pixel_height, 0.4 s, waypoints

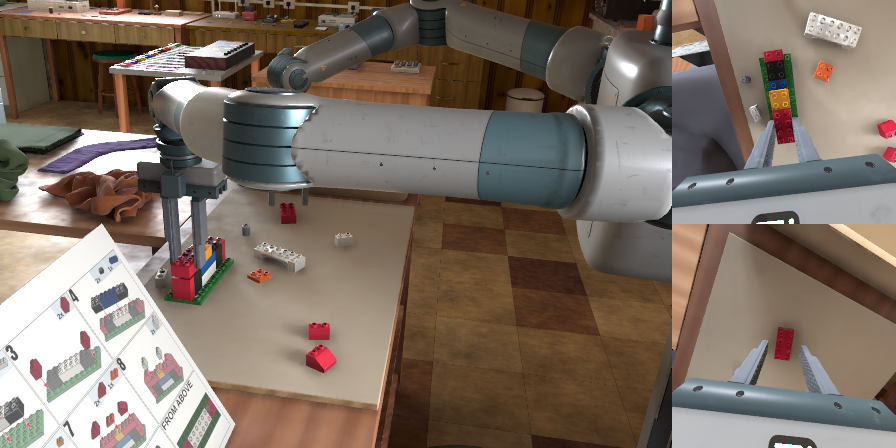R -83 524 1303, 0 100 0, 99 0 13, 58. L -225 501 974, 0 100 0, 98 -1 -20, 30. Base. Camera 580, 1 41 91, 100 -3 0

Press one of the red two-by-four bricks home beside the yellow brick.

R287207036500500500500 L188273050500500500490 B500500500
